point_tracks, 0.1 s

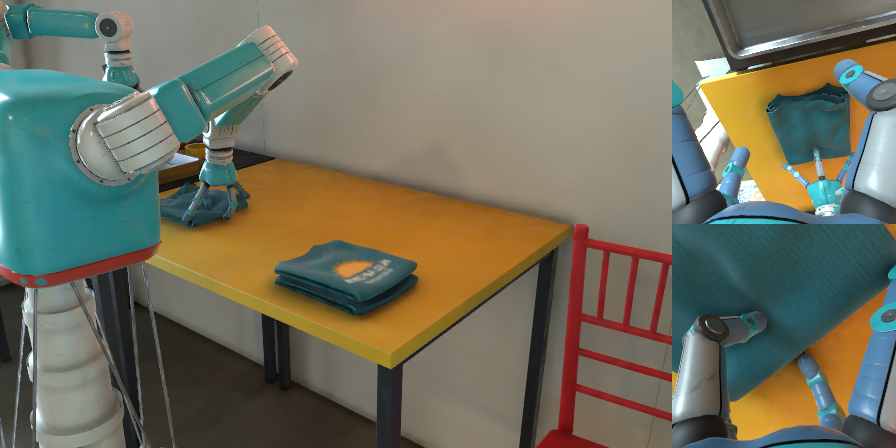R -273 -30 1538, -10 89 44, 79 34 -52, 42, tips 0 -28 124, 95 0 110, 0 27 123, -94 0 110. L -511 -258 1618, 1 93 36, 13 -35 93, 100, tips 0 57 123, 96 0 108, 0 -56 123, -96 0 108. Base. Camera 534, -1 -93 -36
0: (217.9, 161.4, 1.486)
1: (207.6, 205.5, 1.554)
2: (226.1, 214.3, 1.522)
3: (0.000, -0.028, 0.124)
4: (0.095, 0.000, 0.110)
5: (0.000, 0.027, 0.123)
6: (-0.094, 0.000, 0.110)
10: (118.6, 66.5, 1.575)
11: (134.8, 111.9, 1.673)
12: (113.8, 122.1, 1.562)
13: (0.000, 0.057, 0.123)
14: (0.096, 0.000, 0.108)
15: (0.000, -0.056, 0.123)
16: (-0.096, 0.000, 0.108)
base: (0.000, 0.000, 0.000)

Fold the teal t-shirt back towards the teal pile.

0: (217.3, 161.4, 1.487)
1: (208.0, 206.1, 1.553)
2: (224.5, 213.9, 1.525)
3: (0.000, -0.022, 0.124)
4: (0.096, 0.000, 0.108)
5: (0.000, 0.022, 0.123)
6: (-0.096, 0.000, 0.108)
10: (118.6, 66.5, 1.575)
11: (134.8, 111.9, 1.674)
12: (113.8, 122.1, 1.562)
14: (0.096, 0.000, 0.109)
15: (0.000, -0.057, 0.123)
16: (-0.096, 0.000, 0.109)
